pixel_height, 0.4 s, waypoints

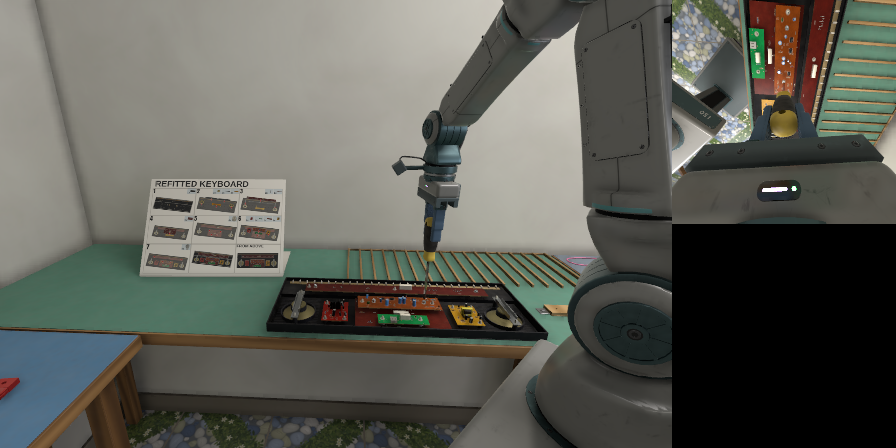R 216 239 686, -1 100 1, -10 -1 99, 31. Base. Camera 445, 0 30 95, 100 -1 0

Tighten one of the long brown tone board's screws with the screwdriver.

R431236196500536500491 B500500500
